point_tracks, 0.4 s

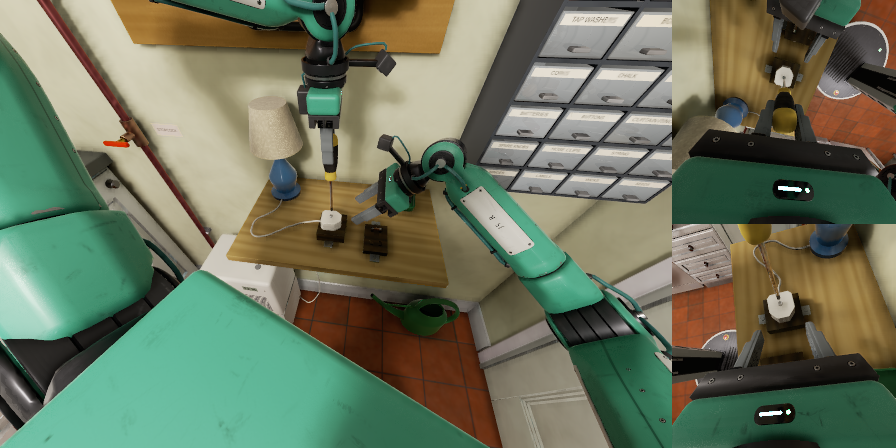R 57 -37 539, -68 39 62, 18 -74 65, 63. L -14 -140 438, 1 66 75, -6 75 -66, 28. Camera 1331, 0 -67 -75
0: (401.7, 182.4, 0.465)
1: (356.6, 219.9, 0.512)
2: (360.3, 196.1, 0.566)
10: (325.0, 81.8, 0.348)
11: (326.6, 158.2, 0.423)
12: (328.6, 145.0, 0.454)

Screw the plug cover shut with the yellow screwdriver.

0: (401.8, 182.5, 0.465)
1: (356.8, 220.0, 0.512)
2: (360.4, 196.2, 0.566)
10: (325.0, 82.9, 0.350)
11: (326.8, 154.7, 0.433)
12: (328.0, 149.2, 0.447)
